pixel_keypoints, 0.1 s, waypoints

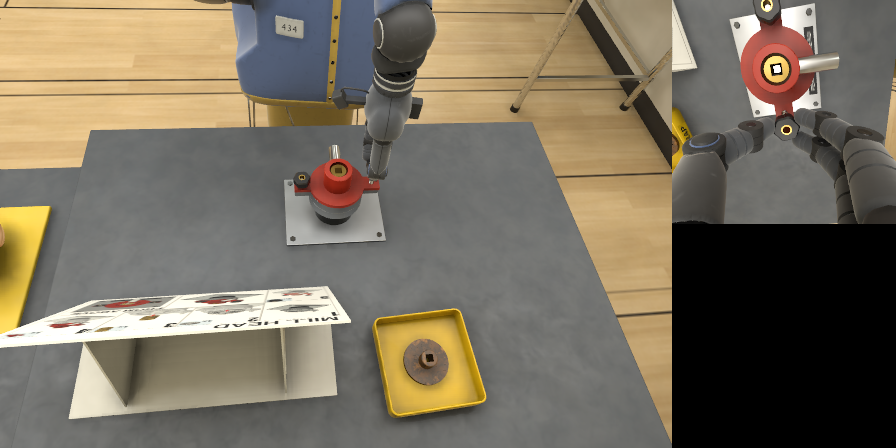R 71 -111 774, -6 51 86, 12 -85 51, 20, tips 0 -22 177, 15 21 178, -15 21 178. Base. Camera 763, 7 -51 -86

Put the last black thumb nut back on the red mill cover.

R548342516538422519538405509t500509497i500494499m500493498 B500500499
